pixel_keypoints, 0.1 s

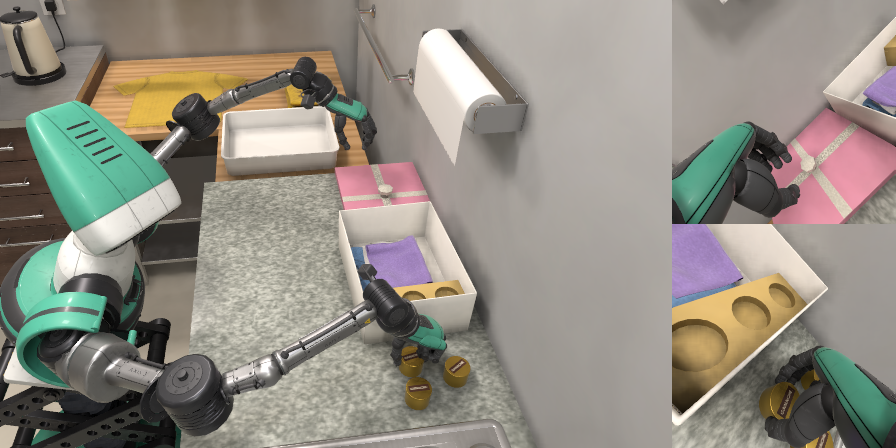R 149 257 1036, -11 79 60, 92 -15 37, 41, tips 15 15 124, 24 69 126, 6 73 125, -10 40 62, -21 40 55. L 50 -201 1344, 13 77 63, -99 5 14, 29, tips 15 -25 124, 21 -68 126, 4 -69 126, -13 -69 121, -28 -71 109. Base. Camera 890, 0 -77 -64

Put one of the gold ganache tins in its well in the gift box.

R588632500564700503585690497t501513498i499493498m500493498r500500497l500500498 L514316500510381499526379500t500500500i500500500m500500500r500500500l500500500 B500500500
